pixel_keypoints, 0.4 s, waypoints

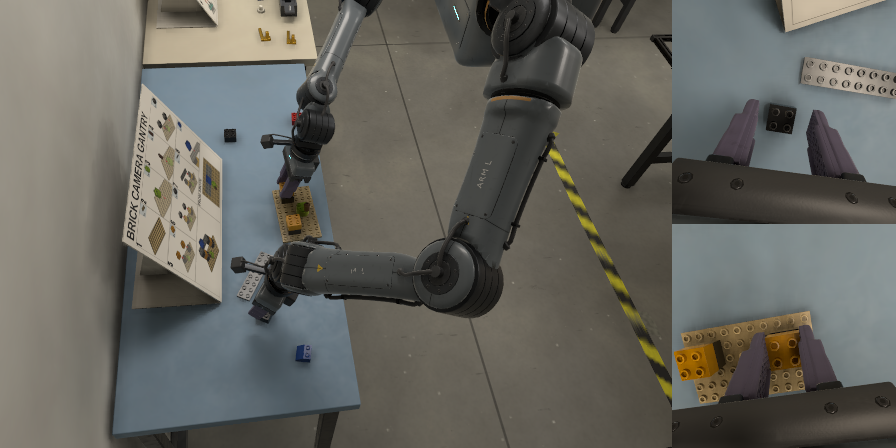R -125 -91 1368, -39 58 71, -23 -81 54, 31. L -156 164 1176, -39 42 82, 36 -75 56, 49. Base. Camera 1127, 7 -57 -82

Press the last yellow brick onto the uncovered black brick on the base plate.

R465398507450456508447437504 L443586500 B500500500
